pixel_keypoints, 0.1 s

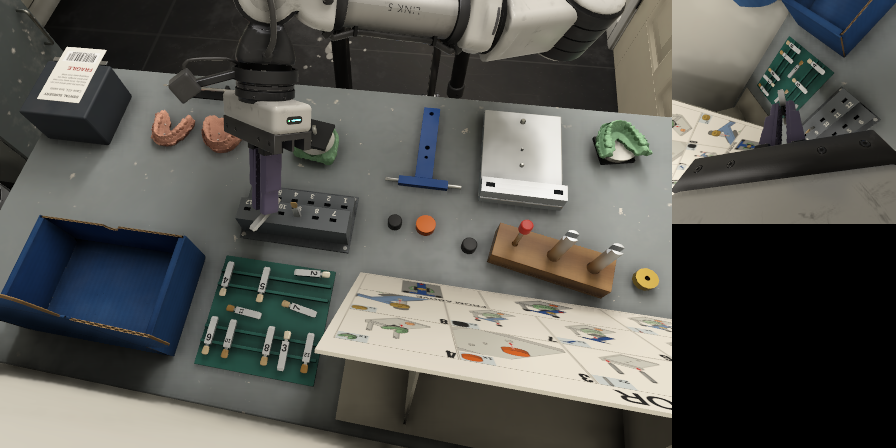R -84 -28 538, -7 91 41, -63 -35 69, 8. Base. Camera 609, -9 -42 -90

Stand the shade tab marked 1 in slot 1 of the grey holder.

R434307506436465505431457499
